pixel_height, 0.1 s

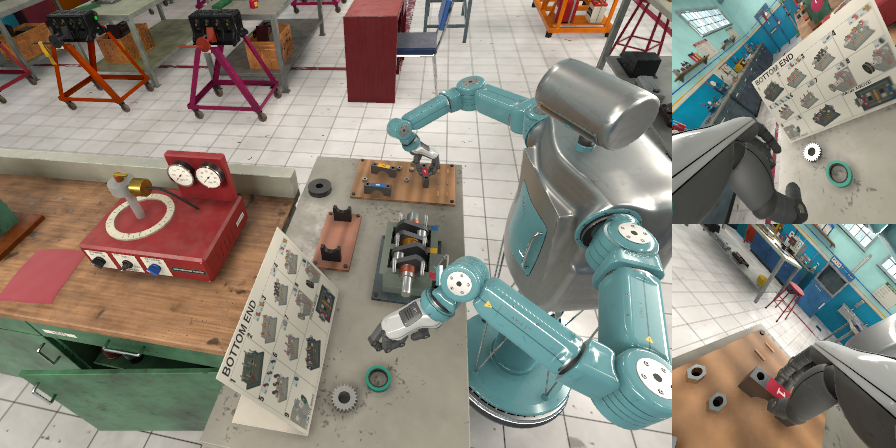R 269 899 1177, 0 100 0, 100 0 -6, 15, tips 15 31 124, 24 61 126, 6 61 125. L 75 736 393, 0 100 0, 97 0 26, 31, tips 16 -15 108, 16 -79 109, 6 -44 74. Base. Camera 938, -5 70 71, 100 7 0

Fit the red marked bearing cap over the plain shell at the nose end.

R425168052500500500485t502517495i499491497m499494498 L398343202500500500499t500500500i500500500 B500500500
